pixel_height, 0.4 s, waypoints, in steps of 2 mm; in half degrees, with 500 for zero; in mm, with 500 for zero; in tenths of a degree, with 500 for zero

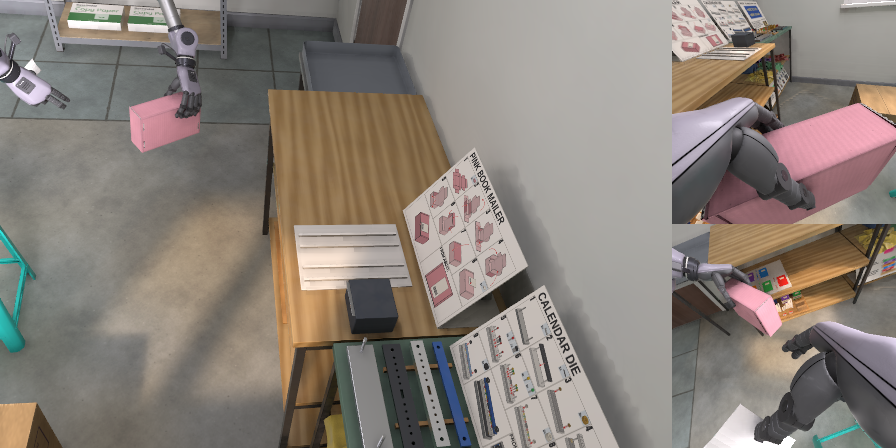R -700 1069 1398, -10 69 72, 84 45 -31, 96, tips 16 -8 123, 26 106 124, 5 106 125, -11 40 66, -27 38 59. L -369 1191 1533, -40 86 -33, -65 -2 76, 68, tips 20 3 125, 24 -81 126, 5 -80 126, -14 -80 122, -36 -87 107. Base. Camera 2039, 10 73 67, 99 -14 0

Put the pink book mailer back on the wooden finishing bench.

R044082496t499500500i500499500m500499500r500500499l500500500 L173102435500500500485t500472502i499521496m501512497r502507499l491504500 B500500500
